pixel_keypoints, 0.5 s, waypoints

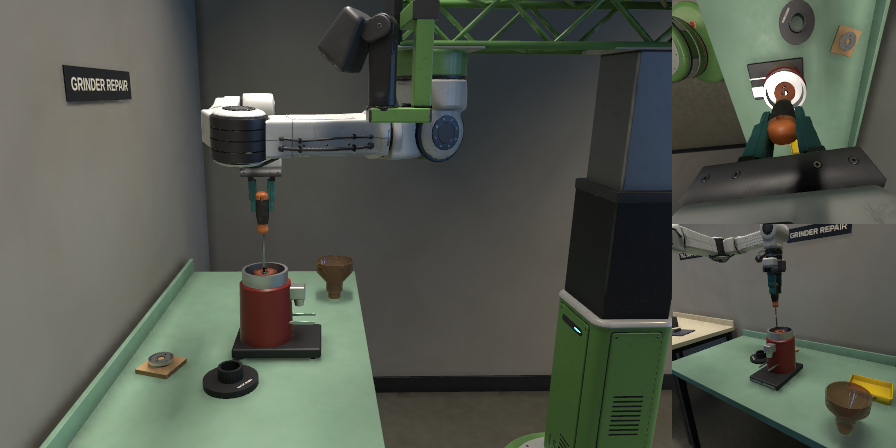R -176 -44 1278, 0 97 24, -100 2 -9, 31. Base. Camera 640, 0 -97 -24

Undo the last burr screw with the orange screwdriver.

R425398501431471513422476488
